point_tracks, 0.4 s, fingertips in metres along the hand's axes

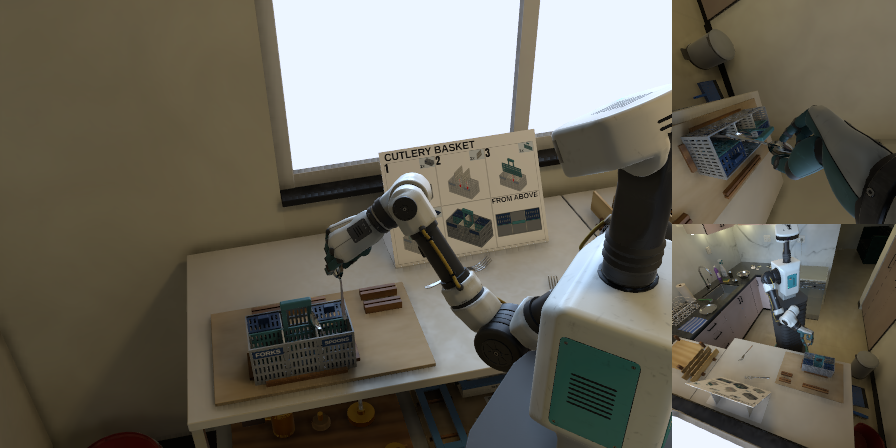R 3 87 1406, -30 50 81, -81 32 -50, 13, tips 15 27 124, 16 64 125, 7 45 62, -10 43 56, -22 42 51. Base. Camera 1129, -7 -82 -56
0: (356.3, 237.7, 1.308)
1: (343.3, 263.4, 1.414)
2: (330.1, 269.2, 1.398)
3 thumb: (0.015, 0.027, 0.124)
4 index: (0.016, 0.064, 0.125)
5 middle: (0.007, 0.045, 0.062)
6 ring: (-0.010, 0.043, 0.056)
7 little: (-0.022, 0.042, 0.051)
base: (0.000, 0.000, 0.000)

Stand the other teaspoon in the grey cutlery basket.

0: (353.0, 240.8, 1.328)
1: (327.4, 264.0, 1.426)
2: (321.6, 269.2, 1.413)
3 thumb: (0.017, 0.046, 0.119)
4 index: (0.018, 0.047, 0.120)
5 middle: (0.007, 0.044, 0.063)
6 ring: (-0.010, 0.042, 0.056)
7 little: (-0.021, 0.042, 0.051)
